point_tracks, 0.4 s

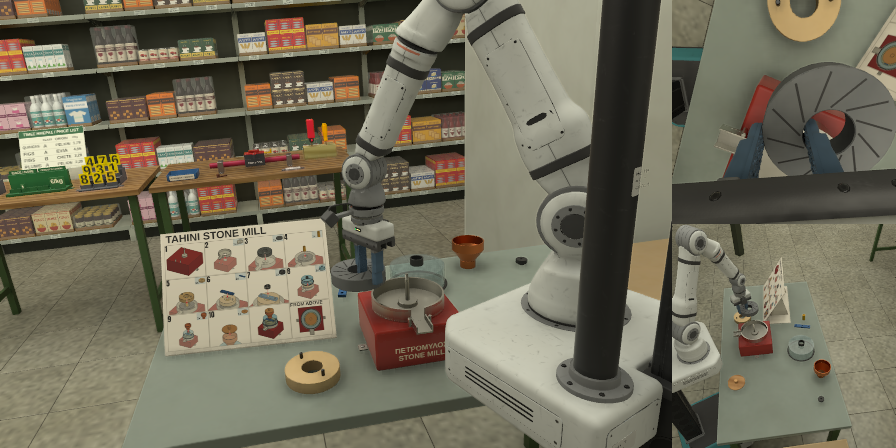R 70 106 1048, 7 94 32, -60 -22 77, 37. Base. Camera 648, -8 -94 -32
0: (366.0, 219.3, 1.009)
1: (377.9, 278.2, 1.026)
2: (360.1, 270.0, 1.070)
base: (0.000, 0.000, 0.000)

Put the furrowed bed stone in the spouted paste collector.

0: (408.5, 198.3, 1.026)
1: (413.7, 254.0, 1.058)
2: (406.4, 251.5, 1.073)
